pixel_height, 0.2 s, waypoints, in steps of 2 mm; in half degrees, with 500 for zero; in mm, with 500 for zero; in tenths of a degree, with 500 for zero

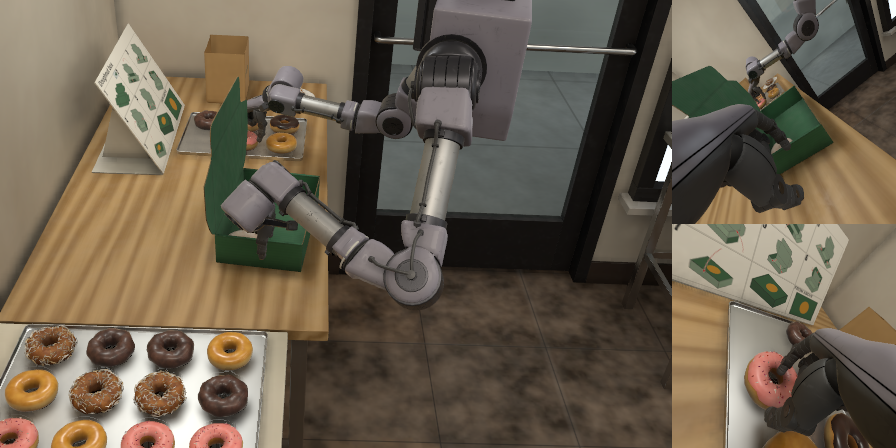R -186 1032 1924, -5 100 4, -81 -6 59, 27, tips 15 18 124, 23 75 126, 5 44 74, -11 40 66, -27 37 59. L -97 918 1249, 0 98 17, -4 17 -98, 30, tips 15 -16 124, 23 -77 126, 5 -44 74, -11 -40 66, -27 -37 60. Base. Camera 1922, 3 57 82, 100 -5 0

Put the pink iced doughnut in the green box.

R250139435500499501497t500503499i500497500m500500501r500500501l500500501 L263241502500500501501t500501500i500501500m500500500r500500500l500500500 B500500500
